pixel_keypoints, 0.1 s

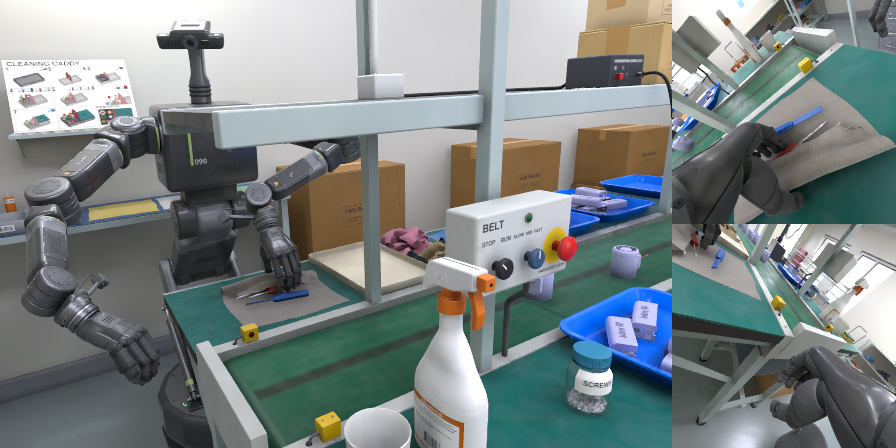R -368 281 872, 25 94 23, 95 -20 -24, 26, tips 15 26 125, 21 67 125, 4 67 125, -13 68 121, -28 69 109. L -149 147 1153, 6 96 26, -51 -19 84, 67, tips 15 -6 124, 21 -88 125, 4 -88 125, -13 -88 121, -28 -89 109. Base. Camera 461, -5 -96 -27

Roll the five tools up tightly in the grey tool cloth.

R283635500296722499315718501t500500500i500500500m500500500r500500500l500500500 L431518497429578500444596494t500500500i500500500m500500500r500500500l500499499 B500500500
